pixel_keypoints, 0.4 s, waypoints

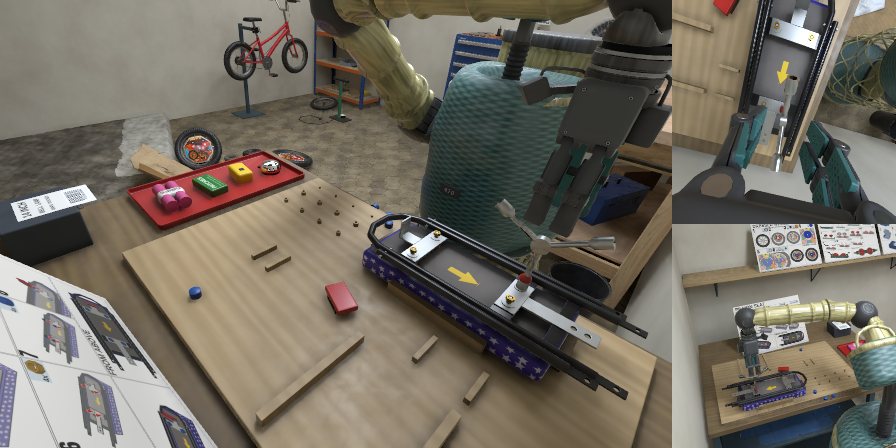R 273 -22 426, -4 82 57, 72 -37 59, 54. Camera 415, 5 -83 -56

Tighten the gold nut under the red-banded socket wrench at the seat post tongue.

R769326500741499480704451519
